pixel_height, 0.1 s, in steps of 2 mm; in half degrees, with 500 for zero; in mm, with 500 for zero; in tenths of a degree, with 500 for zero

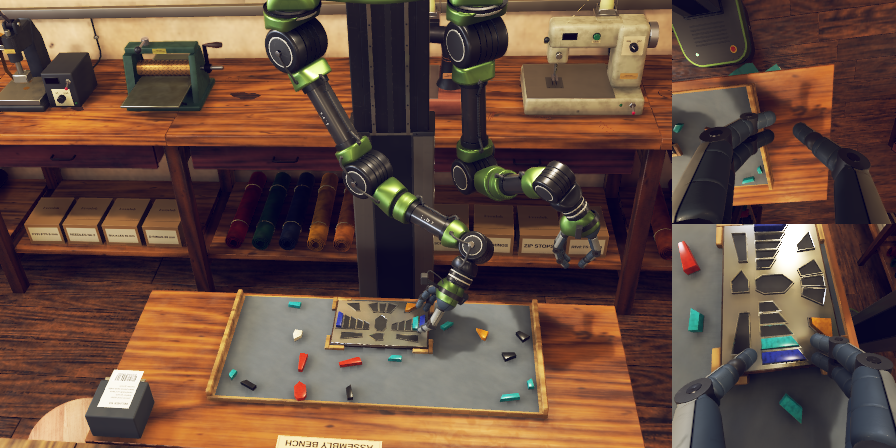R 122 1440 1470, -55 82 16, 15 -9 98, 59, tips 0 -39 145, 12 37 146, -12 38 147. L 493 1298 1492, 0 100 0, 95 0 -32, 19, tips 0 19 146, 12 -17 147, -12 -18 147. Base. Camera 2356, -4 61 79, 100 7 0

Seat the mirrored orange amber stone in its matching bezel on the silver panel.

R433312468496514484497t500504500i500496500m500495500 L573260529500500500499t500500500i500500500m500500500 B500500500
